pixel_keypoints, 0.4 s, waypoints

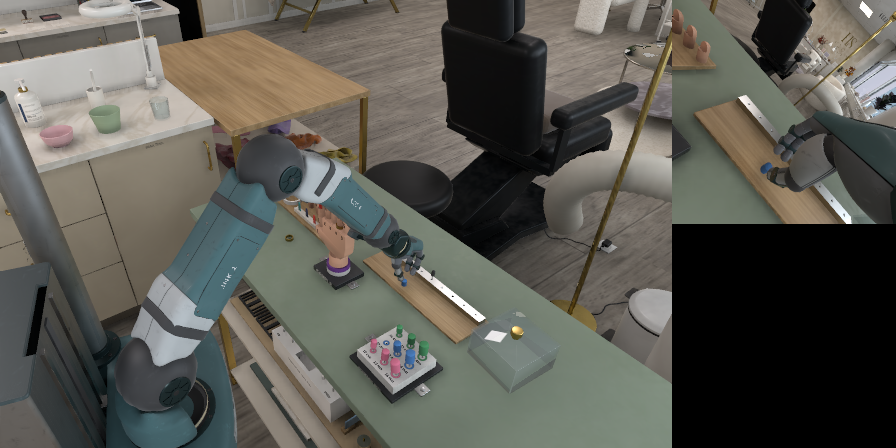R 169 117 1224, 4 79 61, 71 -45 54, 19, tips 15 29 124, 24 64 125, 7 64 126. Camera 870, -1 -81 -59

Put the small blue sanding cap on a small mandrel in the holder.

R568526513561590511572575514t500500500i500500500m500500500
